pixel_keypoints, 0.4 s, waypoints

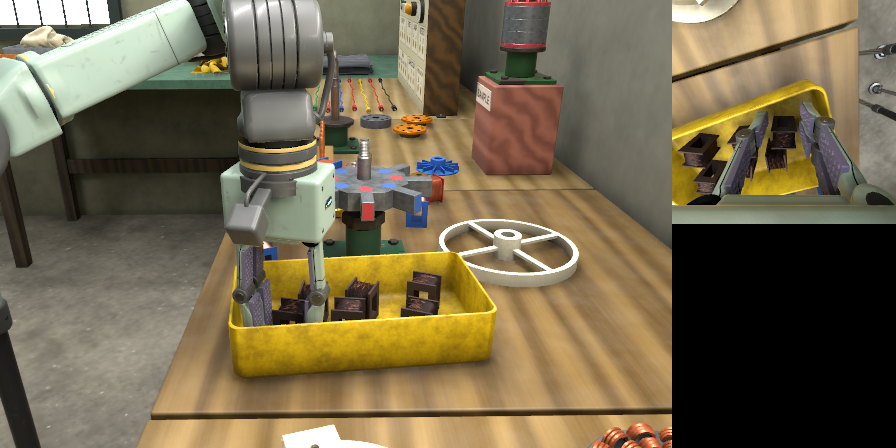R -47 90 540, 0 92 39, -97 -9 23, 40. Base. Camera 328, -1 -92 -38

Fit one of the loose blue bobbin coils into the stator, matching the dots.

R443443491 B500500500
